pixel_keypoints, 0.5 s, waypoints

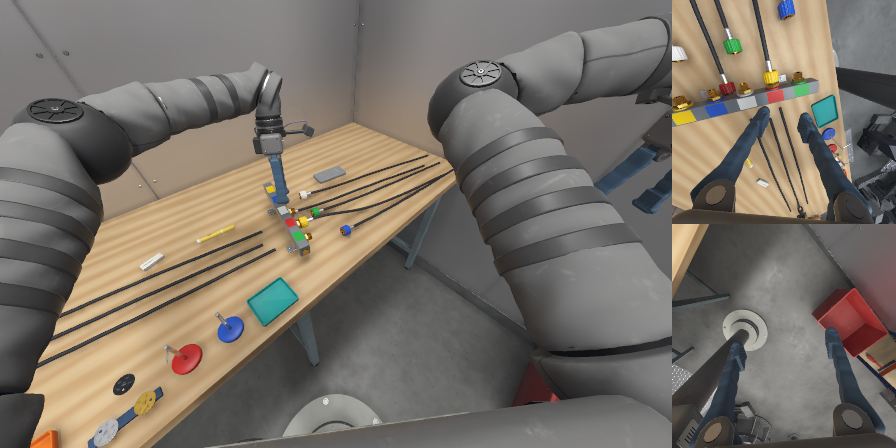R 495 -31 403, 0 70 72, 99 -7 7, 124. L -149 -85 625, 5 85 52, 19 50 -84, 46. Camera 578, 0 -70 -72

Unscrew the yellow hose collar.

R846378500736477500808469500 L455416629468476622461467608
